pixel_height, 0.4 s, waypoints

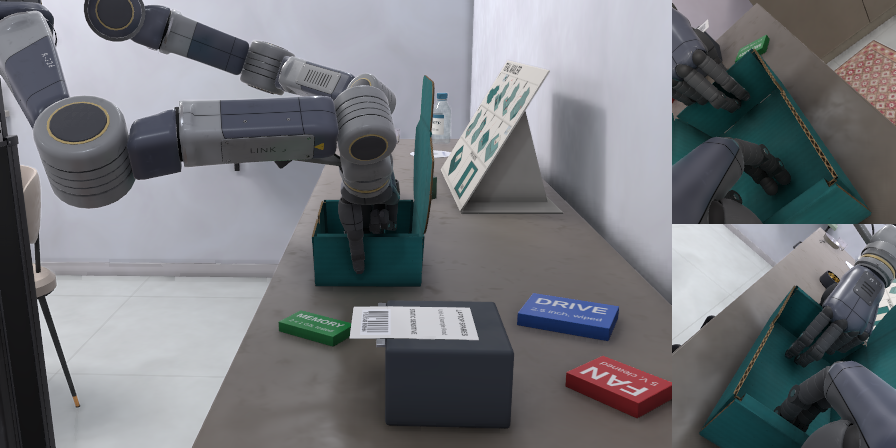R 26 303 948, 1 100 7, 7 -7 99, 11, tips 13 30 125, 23 55 124, 6 57 124, -10 43 54, -21 41 53. L 36 324 1130, 1 100 2, 7 -2 100, 67, tips 15 -6 125, 23 -88 125, 6 -87 125, -10 -40 66, -21 -39 59. Base. Camera 342, 0 26 97, 100 1 0

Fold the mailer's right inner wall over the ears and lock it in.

R350280006499501507489t503509498i500500500m500500500r500500504l501500500 L359239009503500501499t500500500i500501500m500500501r500500499l499500500 B500500500
